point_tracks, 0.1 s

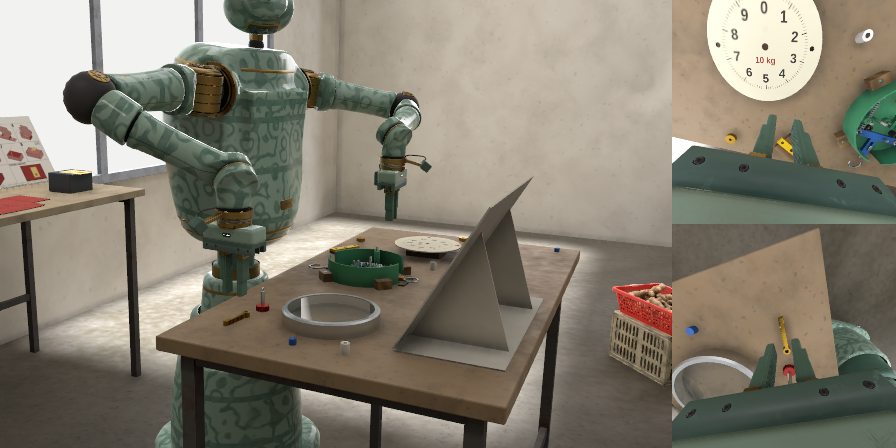R -190 120 1315, -2 98 21, -88 -12 45, 22. L 144 -23 1836, -2 98 22, -36 19 -91, 22. Base. Camera 458, 2 -98 -21
0: (233.3, 224.3, 1.290)
1: (243.0, 288.8, 1.306)
2: (224.6, 285.2, 1.325)
10: (391.8, 168.5, 1.810)
11: (387.7, 215.6, 1.816)
12: (392.4, 212.7, 1.855)
base: (0.000, 0.000, 0.000)

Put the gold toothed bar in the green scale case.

0: (227.6, 236.8, 1.285)
1: (237.1, 301.5, 1.300)
2: (219.4, 297.4, 1.320)
10: (391.9, 168.6, 1.810)
11: (387.9, 215.7, 1.816)
12: (392.6, 212.7, 1.855)
